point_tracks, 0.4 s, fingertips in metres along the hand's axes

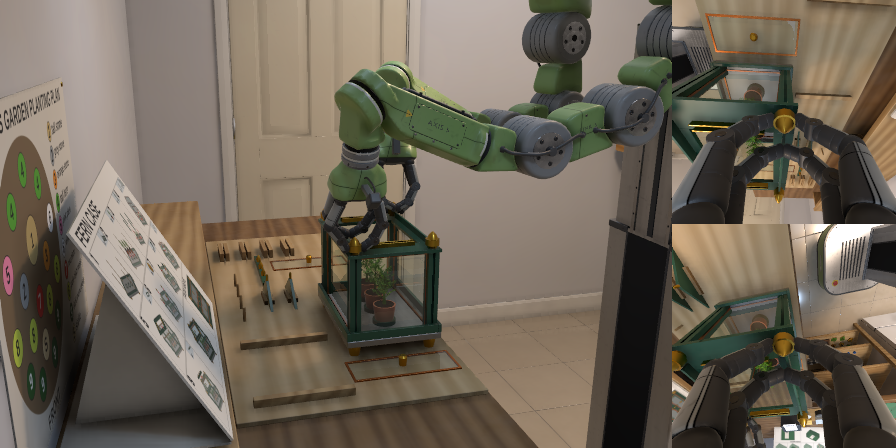R 118 -33 1336, 2 100 -2, 100 -2 6, 16, tips 18 -16 146, 18 16 145, -18 5 141, -18 -5 141. L 27 26 1131, -7 84 54, -97 8 -25, 16, tips 20 16 145, 18 -16 146, -18 -5 141, -18 5 141. Base. Camera 550, -1 -96 -27
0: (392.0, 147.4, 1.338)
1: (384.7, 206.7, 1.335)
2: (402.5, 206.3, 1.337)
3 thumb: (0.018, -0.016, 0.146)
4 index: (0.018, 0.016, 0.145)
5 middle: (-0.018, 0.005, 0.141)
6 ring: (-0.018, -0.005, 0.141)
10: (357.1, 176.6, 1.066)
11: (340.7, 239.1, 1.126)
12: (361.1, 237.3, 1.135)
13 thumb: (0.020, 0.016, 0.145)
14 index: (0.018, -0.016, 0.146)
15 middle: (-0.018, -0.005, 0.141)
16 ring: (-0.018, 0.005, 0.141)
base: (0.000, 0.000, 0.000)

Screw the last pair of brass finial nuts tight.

0: (394.6, 146.7, 1.338)
1: (385.9, 205.6, 1.339)
2: (396.3, 206.1, 1.334)
3 thumb: (0.018, 0.013, 0.130)
4 index: (0.018, -0.025, 0.120)
5 middle: (-0.018, -0.023, 0.122)
6 ring: (-0.018, 0.023, 0.122)
10: (353.9, 176.5, 1.067)
11: (346.3, 238.0, 1.132)
12: (358.8, 237.9, 1.132)
13 thumb: (0.019, -0.012, 0.130)
14 index: (0.018, 0.026, 0.118)
15 middle: (-0.018, 0.023, 0.123)
16 ring: (-0.018, -0.023, 0.123)
